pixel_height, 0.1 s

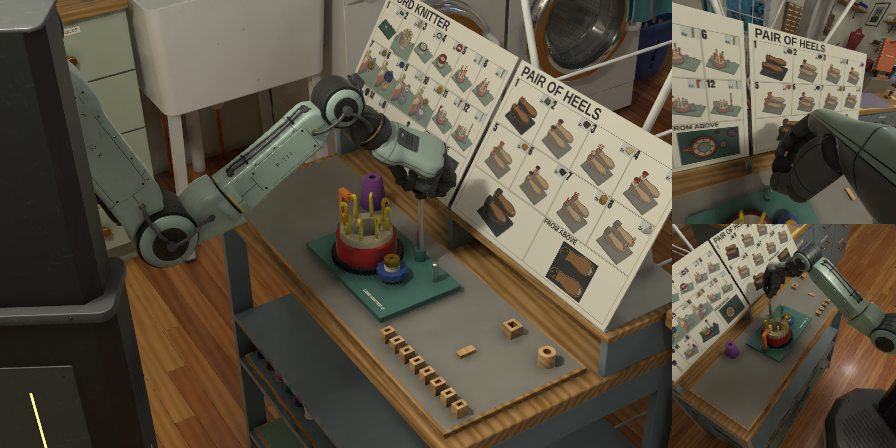R 99 1010 1598, 5 94 35, 99 1 -17, 23, tips 20 35 148, 31 77 150, 8 77 149, -13 51 67. Base. Camera 1202, -3 56 83, 100 5 0

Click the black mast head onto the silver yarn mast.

R420181197500500500485t500516495i499492498m499492497r500500500 B500500500
